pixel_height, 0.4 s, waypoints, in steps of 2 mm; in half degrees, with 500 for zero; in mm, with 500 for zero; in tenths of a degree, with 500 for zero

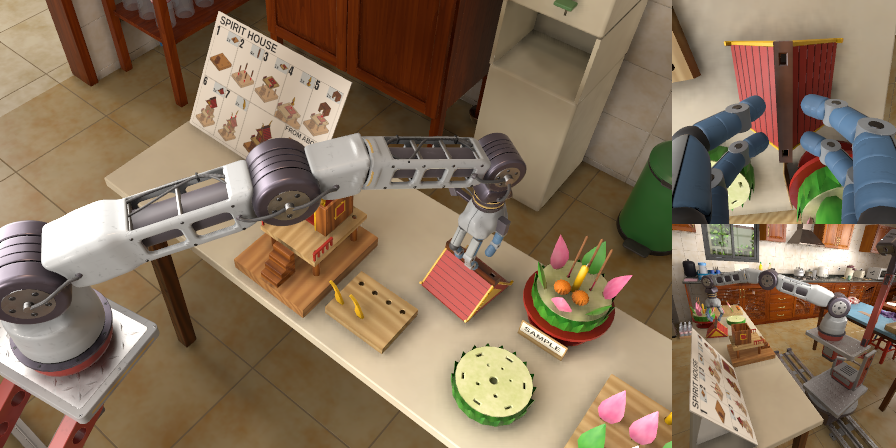R 285 1071 814, 1 100 -1, 75 0 66, 29, tips 19 -22 147, 18 22 147, -18 23 147, -18 -22 147. Base. Camera 1997, 0 77 64, 100 -1 0

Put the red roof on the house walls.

R474252460500500500501t500501500i500499500m500499500r500500500 B500500500
